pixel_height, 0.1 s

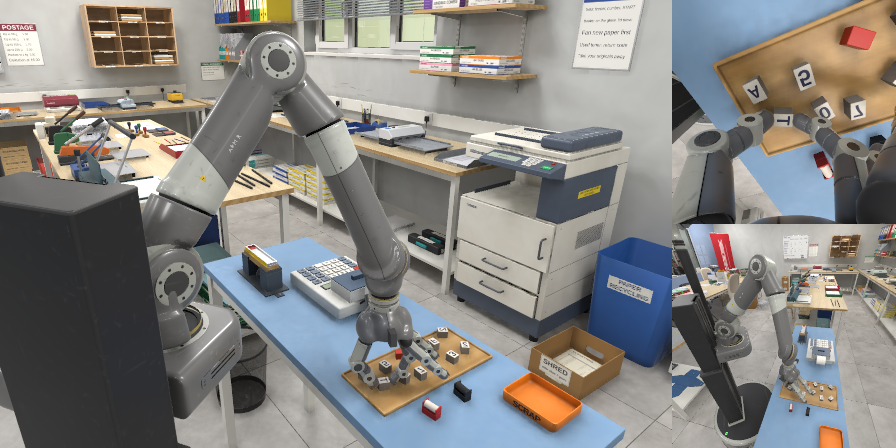R 101 662 812, 4 100 1, 98 -4 20, 21, tips 0 -24 175, 30 123 158, 0 20 177, -30 120 161. Base. Camera 694, 0 36 93, 100 0 0

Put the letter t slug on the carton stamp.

R383370047500500500484t500506498i500494505m500491497r500500500 B500500500
